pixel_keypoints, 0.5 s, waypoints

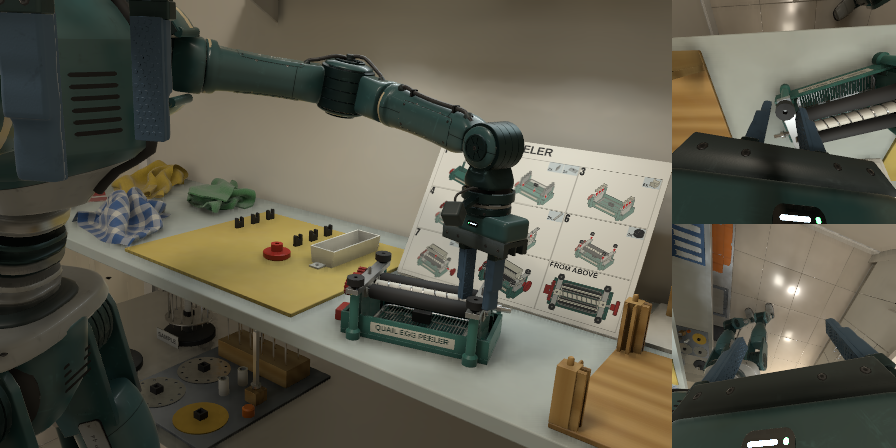R -125 -48 359, -4 96 28, -16 27 -95, 110. L 196 99 914, -4 96 28, -57 -25 78, 35. Base. Camera 1304, 4 -96 -28

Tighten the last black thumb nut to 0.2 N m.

R256085500 L648480499620605474658605527 B500500500
